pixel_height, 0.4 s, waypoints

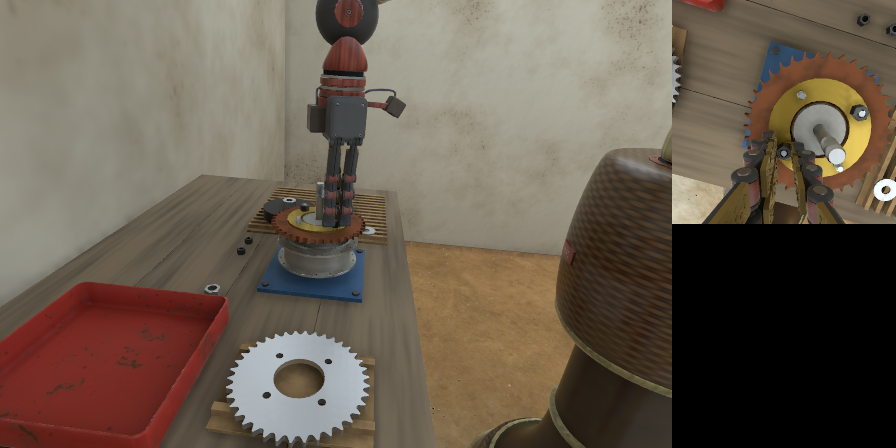R 12 226 564, 0 100 0, -23 0 97, 13. Camera 356, 2 40 92, 100 -6 0

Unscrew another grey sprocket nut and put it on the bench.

R334211130500392500496
